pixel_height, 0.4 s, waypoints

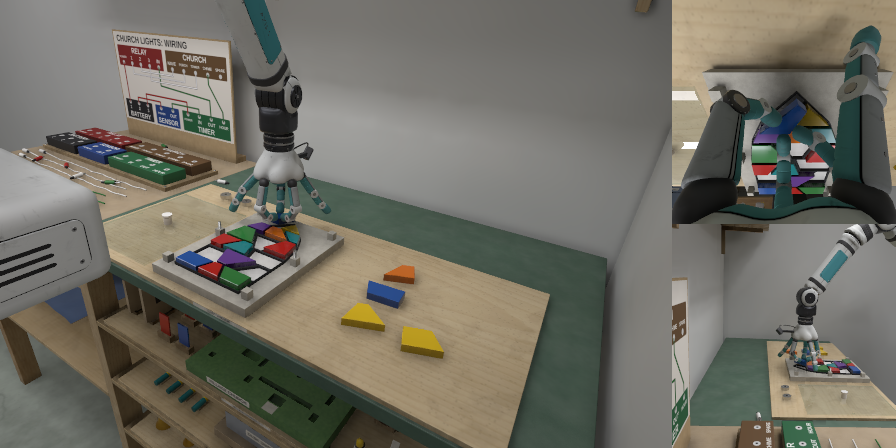R -100 379 794, 0 100 0, 6 0 -100, 20, tips 0 -18 133, 101 -33 139, 11 15 134, -10 14 133, -101 -33 139. Base. Camera 438, 2 44 90, 100 -5 0

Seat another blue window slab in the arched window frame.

R279216059500500500485t500504497i504499496m499496498r502497498l500500500 B500500500
